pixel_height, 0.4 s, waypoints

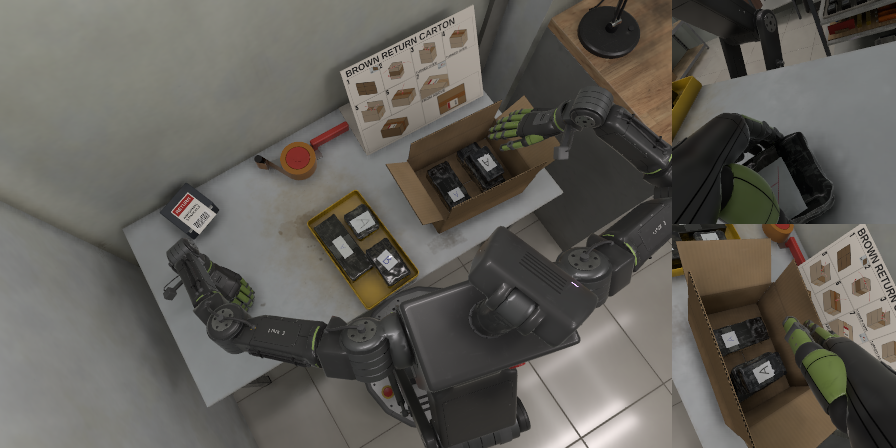R 400 1153 518, 26 96 -13, -84 29 46, 31, tips 55 104 74, 27 146 95, 5 153 102, -17 145 97, -40 123 85. L -394 1446 214, -6 99 -13, -89 1 45, 96, tips 15 10 124, 21 -104 125, 4 -105 125, -12 -105 121, -27 -100 104. Base. Camera 1482, -6 96 28, 100 6 0

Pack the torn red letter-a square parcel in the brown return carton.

R533149330500500500501i500500501m500500500r499500500l500501499 L228298032500500501500t500497501i500503500m500503500r500503500l499501501 B500500500
